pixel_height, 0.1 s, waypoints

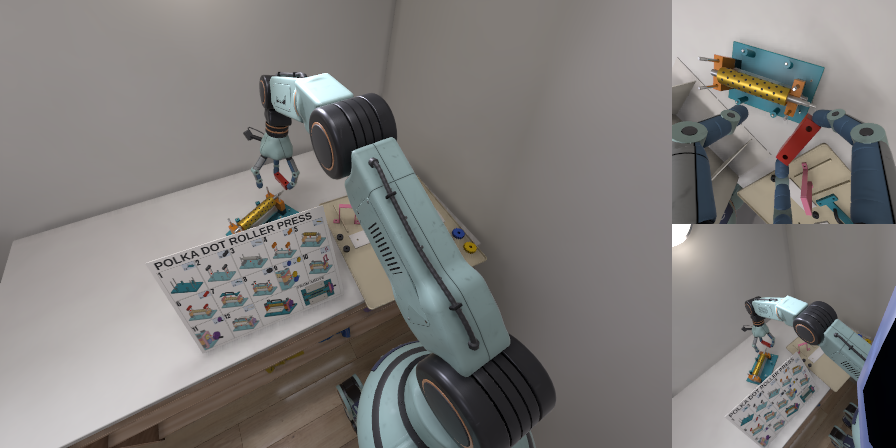R -183 565 574, -17 97 -18, 75 25 61, 80, tips 0 -53 146, 38 23 147, -42 21 147. Base. Head -26 54. Camera 732, 0 81 58, 100 0 0

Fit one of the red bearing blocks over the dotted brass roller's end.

R267183155498477505486t500499500i493498499m507499500 B499500500 E500498
